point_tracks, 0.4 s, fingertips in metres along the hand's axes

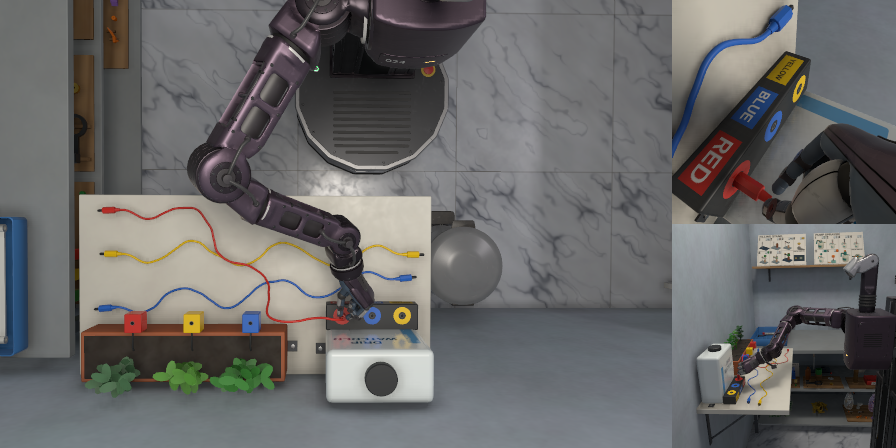R 19 188 1129, -43 77 48, 90 40 17, 0, tips 13 30 104, 14 49 105, 5 37 57, -9 34 52, -18 34 46. Base. Camera 1207, 2 2 -100
0: (371.0, 271.6, 1.072)
1: (340.0, 311.5, 1.127)
2: (348.7, 315.2, 1.131)
3 thumb: (0.013, 0.030, 0.104)
4 index: (0.014, 0.049, 0.105)
5 middle: (0.005, 0.037, 0.057)
6 ring: (-0.009, 0.034, 0.052)
7 little: (-0.018, 0.034, 0.046)
base: (0.000, 0.000, 0.000)

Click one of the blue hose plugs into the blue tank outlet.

0: (384.4, 256.1, 1.038)
1: (348.6, 292.0, 1.104)
2: (363.6, 299.4, 1.108)
3 thumb: (0.012, 0.020, 0.104)
4 index: (0.013, 0.059, 0.105)
5 middle: (0.005, 0.037, 0.062)
6 ring: (-0.009, 0.034, 0.054)
7 little: (-0.018, 0.034, 0.049)
